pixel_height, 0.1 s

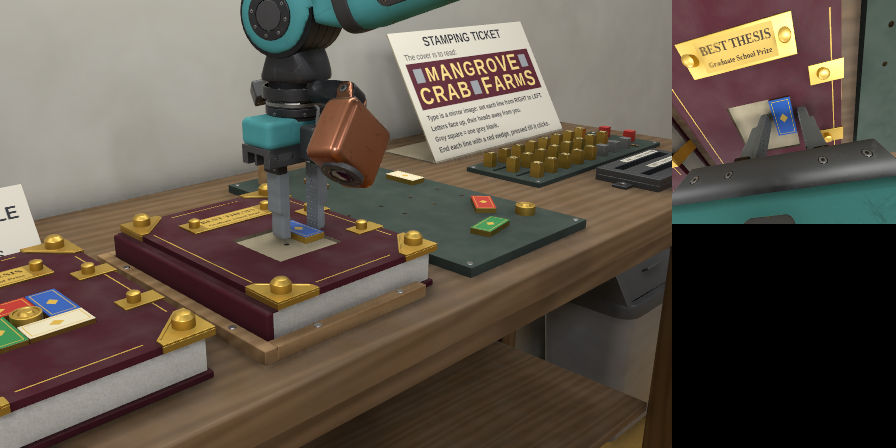R -44 269 791, 0 100 0, 73 0 68, 39. Base. Camera 315, 0 32 95, 100 1 0

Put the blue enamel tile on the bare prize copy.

R298218049500500500501 B500500500
